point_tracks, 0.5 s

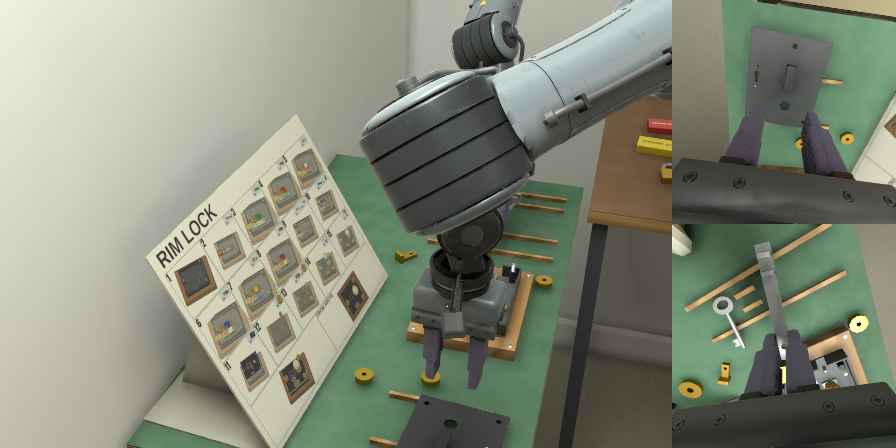R 257 -17 1445, 2 86 51, 81 29 -51, 11. L 138 170 1055, 1 85 52, -93 -19 33, 40. Base. Camera 826, -2 -86 -52
0: (500.8, 144.8, 1.383)
1: (486.4, 209.5, 1.453)
2: (504.0, 215.0, 1.437)
10: (459.1, 284.5, 0.992)
11: (428.6, 362.1, 1.065)
12: (478.1, 374.4, 1.045)
base: (0.000, 0.000, 0.000)

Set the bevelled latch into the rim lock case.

0: (466.9, 183.4, 1.279)
1: (455.6, 253.0, 1.344)
2: (468.6, 255.7, 1.337)
10: (459.0, 284.5, 0.991)
11: (428.4, 362.2, 1.064)
12: (478.0, 374.5, 1.044)
